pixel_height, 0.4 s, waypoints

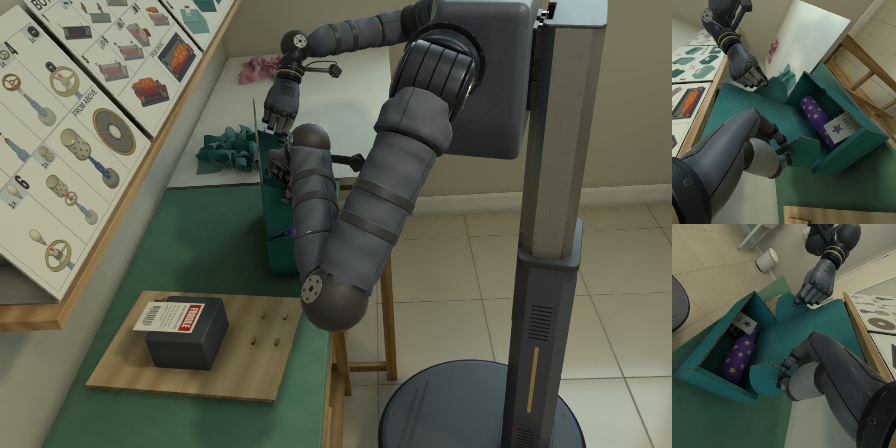R -193 682 1314, -37 92 -11, 5 -10 -99, 0, tips 15 39 123, 17 52 123, 7 45 63, -10 43 56, -22 42 51. L -166 686 1082, -40 91 6, 8 11 -99, 0, tips 15 -38 123, 18 -52 123, 7 -45 62, -10 -43 56, -22 -42 51. Base. Camera 881, -5 58 82, 100 9 0

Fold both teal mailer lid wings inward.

R283141195497489505500t502517493i502488495m500500501r500500500l501499500 L288195191502495505500t502486495i501511495m500500500r500500500l501500501 B500500500
